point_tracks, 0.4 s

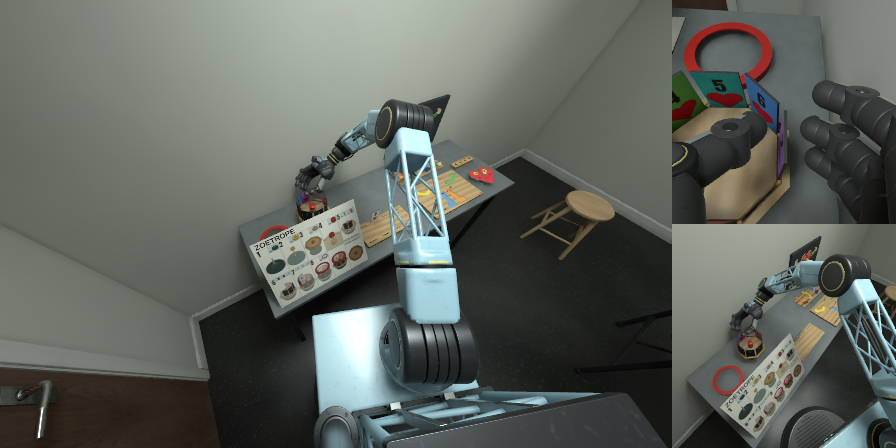R -146 -169 1074, -70 67 24, -50 -70 51, 26, tips 0 -26 175, 30 30 178, 0 23 178, -30 30 178. Camera 918, 0 -59 -81
0: (321.7, 169.5, 1.045)
1: (306.7, 190.8, 1.062)
2: (302.5, 184.8, 1.086)
3: (0.000, -0.026, 0.175)
4: (0.030, 0.030, 0.178)
5: (0.000, 0.023, 0.178)
6: (-0.030, 0.030, 0.178)

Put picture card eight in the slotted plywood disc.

0: (331.2, 162.0, 1.032)
1: (315.8, 183.7, 1.048)
2: (311.4, 177.8, 1.072)
3: (0.000, -0.027, 0.175)
4: (0.030, 0.026, 0.178)
5: (0.000, 0.024, 0.178)
6: (-0.030, 0.026, 0.178)
